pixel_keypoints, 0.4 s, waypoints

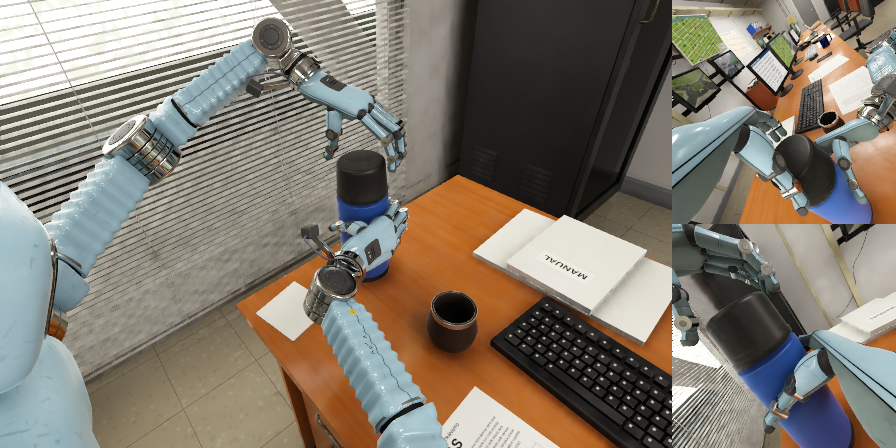R 47 -14 793, -43 -25 87, 87 -39 32, 99, tips 16 33 128, 25 148 127, 7 149 126, -10 149 122, -27 143 106. L 43 -122 716, 9 78 61, -88 -22 41, 108, tips 19 -25 127, 24 -154 127, 5 -154 127, -12 -150 123, -28 -151 105. Camera 618, -9 -79 -61

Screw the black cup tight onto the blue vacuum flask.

R555507494499499496543470492t498520501i498473503m500484501r500496501l500496502 L505253478481356475548357488t497504500i501498500m501498500r500495500l500496499
